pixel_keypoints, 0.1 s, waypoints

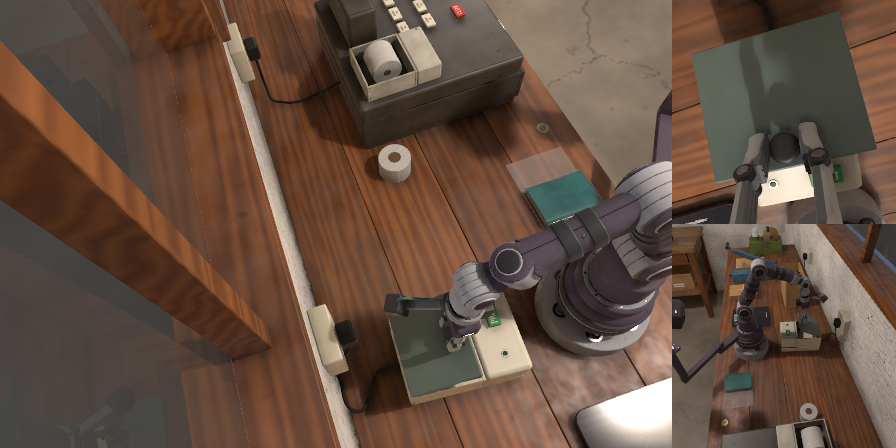R 163 155 703, 6 46 88, -22 -86 47, 22. Camera 878, -12 -45 -89

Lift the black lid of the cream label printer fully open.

R619618475605679480597641477
